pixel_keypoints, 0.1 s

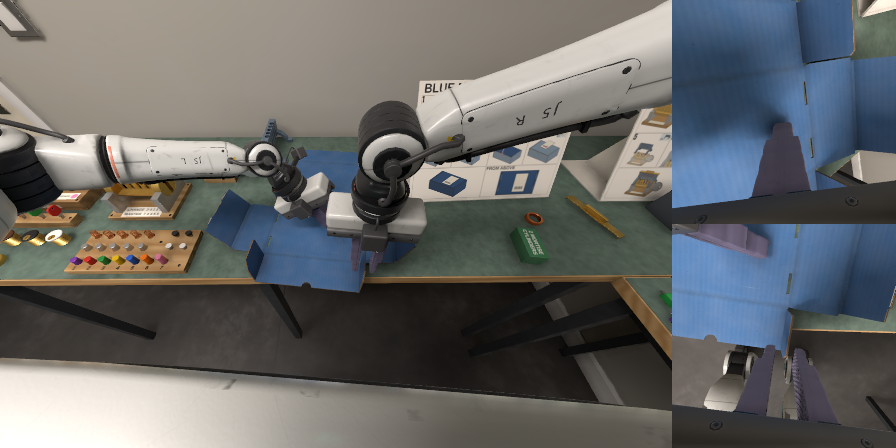R 54 76 428, 0 60 80, 99 8 -7, 22. L 12 18 570, 58 54 62, 81 -28 -51, 0. Base. Head 4 53. Camera 1332, 0 -61 -80

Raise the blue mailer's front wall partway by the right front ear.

R533518566515566551536569551 L474470509507511508501514508 B500500500 E500499
